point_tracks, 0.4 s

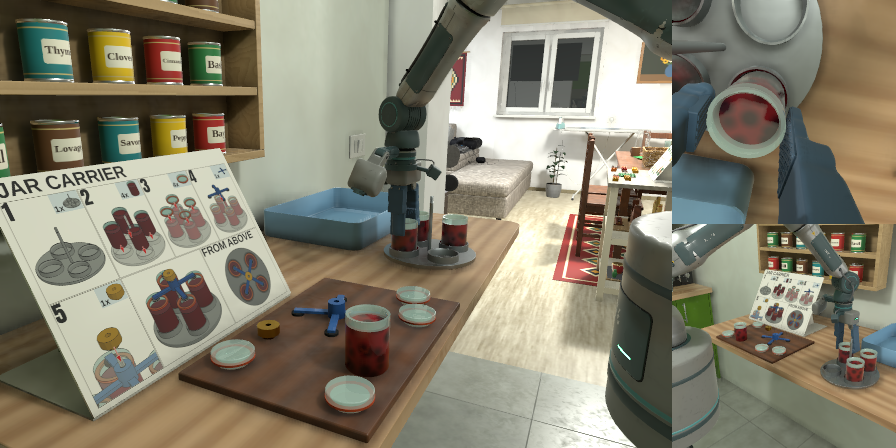R 138 12 1106, 0 97 24, -55 20 -81, 58. Base. Camera 361, 0 -97 -25
0: (399.5, 174.4, 1.078)
1: (405.5, 224.9, 1.138)
2: (389.7, 232.4, 1.075)
base: (0.000, 0.000, 0.000)

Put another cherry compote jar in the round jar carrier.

0: (399.7, 174.7, 1.078)
1: (407.1, 224.5, 1.144)
2: (388.2, 233.4, 1.069)
